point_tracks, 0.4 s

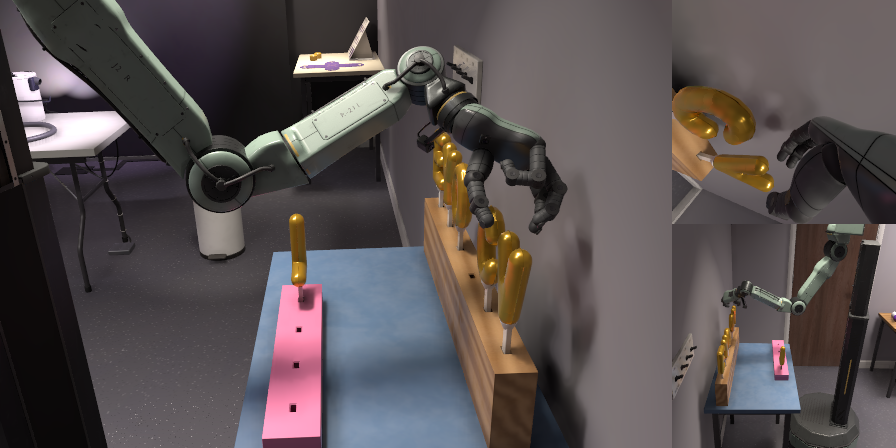R 240 -9 837, -7 88 -46, 100 3 -8, 48, tips 19 23 148, 31 90 150, 9 90 150, -14 48 79. Base. Camera 670, -4 -92 -39
0: (505.6, 143.7, 0.893)
1: (485.7, 215.3, 0.840)
2: (536.4, 217.0, 0.835)
3: (0.019, 0.023, 0.148)
4: (0.031, 0.090, 0.150)
5: (0.009, 0.090, 0.150)
6: (-0.014, 0.048, 0.079)
base: (0.000, 0.000, 0.000)

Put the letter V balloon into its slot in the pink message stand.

0: (514.9, 163.5, 0.882)
1: (491.3, 236.6, 0.831)
2: (543.4, 239.5, 0.822)
5: (0.008, 0.090, 0.150)
6: (-0.013, 0.048, 0.079)
